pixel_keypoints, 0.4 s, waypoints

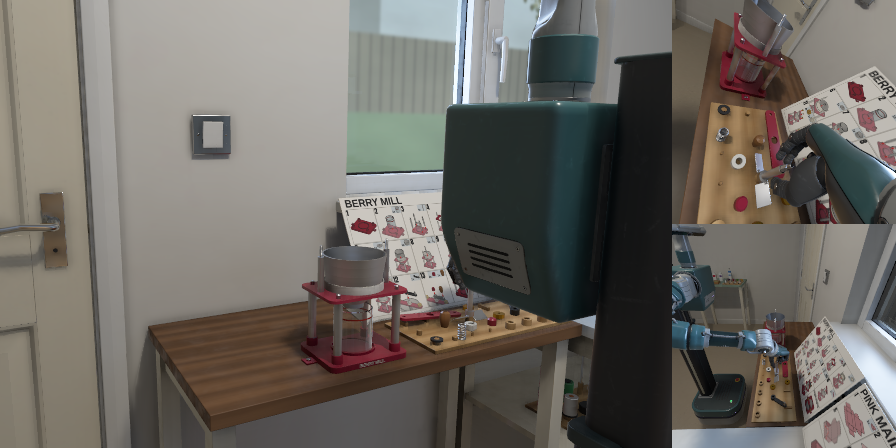R 299 131 1265, -1 98 17, -99 -4 12, 24, tips 15 27 125, 23 66 125, 7 66 125, -10 40 67, -22 39 60. Base. Camera 445, 2 -98 -18

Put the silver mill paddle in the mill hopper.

R636508500641588501625587500t500506500i500496500m500496500r500500500l500500500
